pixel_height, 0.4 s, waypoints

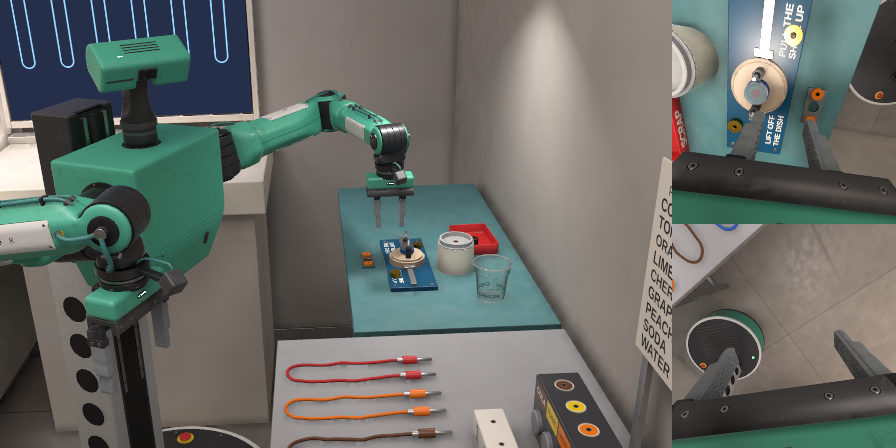R -286 556 877, 0 100 0, -38 0 -92, 110. L 114 696 1697, 1 100 0, -100 1 -3, 45. Base. Camera 812, -1 38 92, 100 2 0

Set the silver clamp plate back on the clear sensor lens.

R136359255500500500500 L367242053500500501500 B500500500
